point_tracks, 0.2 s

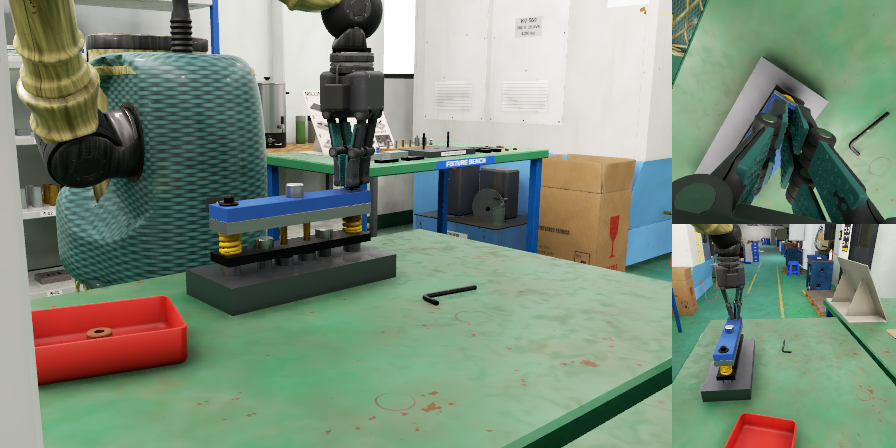R 24 -74 1010, 1 98 20, 83 11 -55, 6. Base. Camera 1125, 0 -98 -19
0: (351.0, 89.7, 0.986)
1: (343.6, 172.0, 1.017)
2: (358.7, 173.2, 1.002)
base: (0.000, 0.000, 0.000)

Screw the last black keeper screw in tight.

0: (350.9, 87.7, 0.985)
1: (345.7, 170.3, 1.014)
2: (356.5, 171.2, 1.002)
